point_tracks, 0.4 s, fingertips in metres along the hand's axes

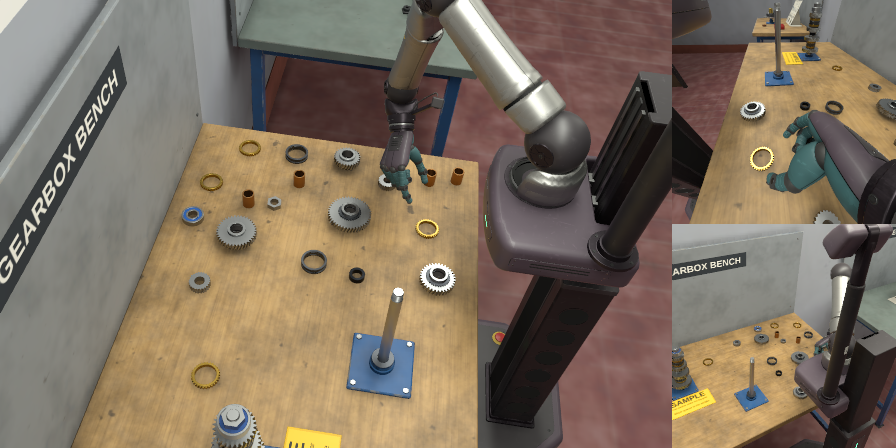R 188 -83 1578, 42 78 45, -54 62 -57, 41, tips 15 8 124, 15 85 126, 7 44 75, -10 40 67, -21 39 59. Base. Camera 1236, 6 -65 -76
0: (395.7, 144.6, 1.523)
1: (421.3, 179.9, 1.595)
2: (409.1, 195.3, 1.560)
3 thumb: (0.015, 0.008, 0.124)
4 index: (0.015, 0.085, 0.126)
5 middle: (0.007, 0.044, 0.075)
6 ring: (-0.010, 0.040, 0.067)
7 little: (-0.021, 0.039, 0.059)
base: (0.000, 0.000, 0.000)

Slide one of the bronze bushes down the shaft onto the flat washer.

0: (398.0, 118.9, 1.601)
1: (422.5, 150.9, 1.679)
2: (414.0, 166.2, 1.642)
4 index: (0.015, 0.086, 0.125)
7 little: (-0.022, 0.039, 0.059)
